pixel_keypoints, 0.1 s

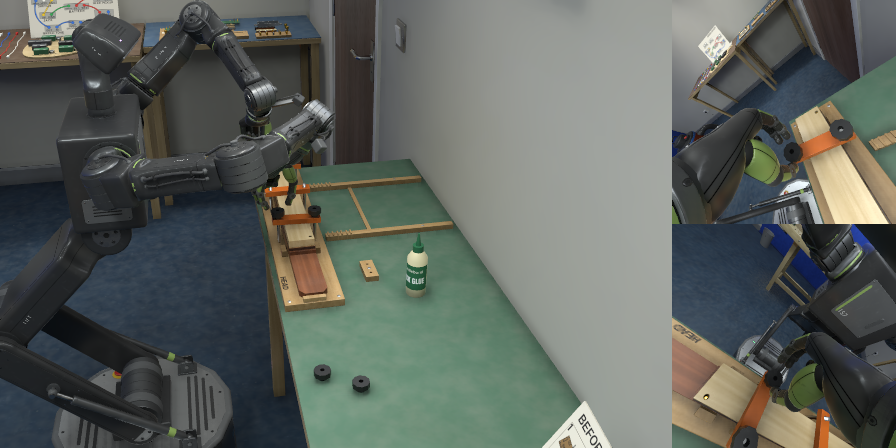R -140 -52 1716, 0 87 49, -97 12 -21, 38, tips 15 20 124, 24 73 125, 6 73 125, -10 40 66, -21 39 60. L -201 -200 1994, 0 87 49, 27 47 -84, 38, tips 15 -21 124, 23 -73 125, 6 -73 125, -10 -40 66, -21 -39 59. Base. Camera 916, 0 -87 -48

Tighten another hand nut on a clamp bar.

R438400502451468501430471502t501500500m500500500l501500499 L424328500428397498424383502t500500500i500499500m500500500r500500500l500500500 B500500500
